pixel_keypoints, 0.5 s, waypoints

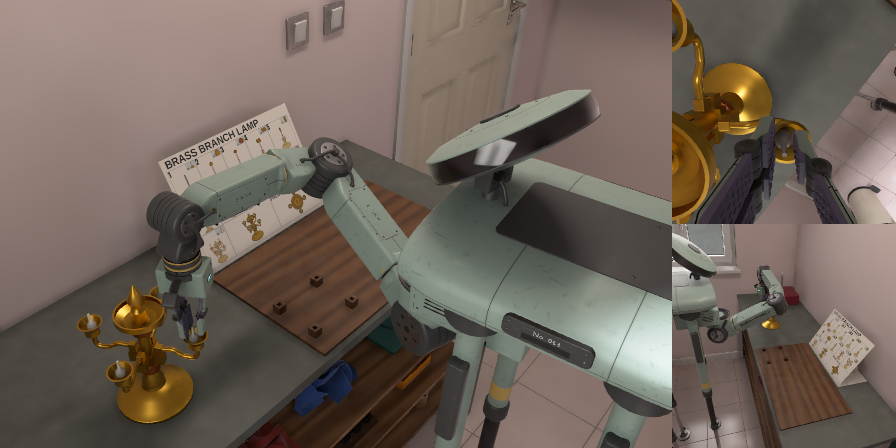R -261 184 1226, -1 80 60, 99 10 -11, 16. Base. Camera 1903, 2 -81 -59

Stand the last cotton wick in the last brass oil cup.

R371544480357617482398625479 B500500500
